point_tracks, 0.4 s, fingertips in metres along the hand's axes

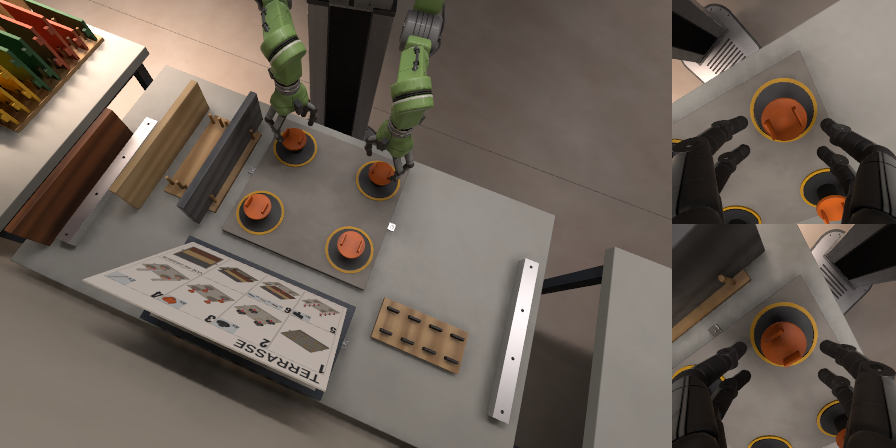R -123 -280 896, -6 33 94, 82 -52 23, 81, tips 19 -49 146, 18 48 146, -18 48 146, -18 -49 147. L 138 -173 873, -6 33 94, 62 75 -23, 81, tips 18 48 147, 18 -48 147, -18 -48 147, -18 48 147. Base. Camera 1691, 6 -33 -94
0: (287.9, 94.0, 0.783)
1: (276.2, 132.4, 0.884)
2: (306.5, 116.4, 0.908)
3 thumb: (0.019, -0.049, 0.146)
4 index: (0.018, 0.048, 0.146)
5 middle: (-0.018, 0.048, 0.146)
6 ring: (-0.018, -0.049, 0.147)
10: (395.4, 134.7, 0.760)
11: (397.1, 173.6, 0.862)
12: (373.4, 147.8, 0.885)
13 thumb: (0.018, 0.048, 0.147)
14 index: (0.018, -0.048, 0.147)
15 middle: (-0.018, -0.048, 0.147)
16 ring: (-0.018, 0.048, 0.147)
base: (0.000, 0.000, 0.000)

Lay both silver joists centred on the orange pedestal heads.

0: (285.7, 91.0, 0.770)
1: (275.0, 129.4, 0.872)
2: (303.2, 114.9, 0.894)
3 thumb: (0.018, -0.042, 0.146)
4 index: (0.018, 0.042, 0.146)
5 middle: (-0.018, 0.042, 0.147)
6 ring: (-0.018, -0.044, 0.147)
10: (395.4, 134.8, 0.760)
11: (397.2, 173.7, 0.862)
12: (373.2, 147.7, 0.885)
14 index: (0.018, -0.049, 0.147)
